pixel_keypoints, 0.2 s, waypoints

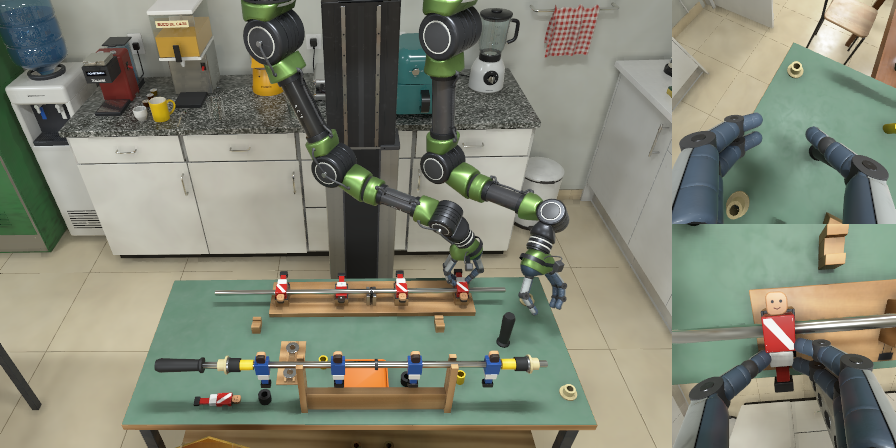R 362 160 1531, 0 79 62, -100 0 0, 22, tips 0 -22 144, 12 19 146, -12 15 146. L 542 213 1362, 21 97 9, -94 23 -26, 47, tips 0 33 145, 12 -31 146, -12 -31 147. Base. Camera 2022, -3 -78 -62

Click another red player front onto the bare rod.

R629534500626580500617580500t500510498i500490497m500490497 L698554500t500500500i500500500m500500500 B500500500
